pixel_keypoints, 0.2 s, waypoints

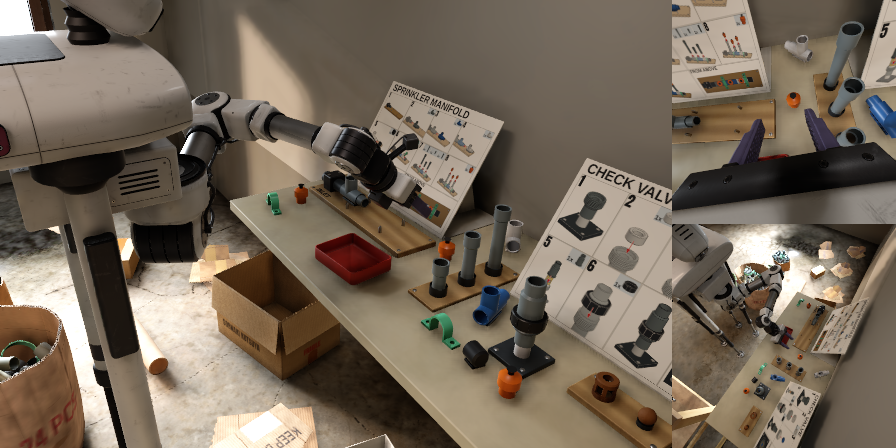R 156 -38 1166, 56 41 72, 62 37 -69, 57. Base. Camera 664, 1 -88 -47

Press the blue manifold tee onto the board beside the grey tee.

R565447462576481466606502467 B500500500
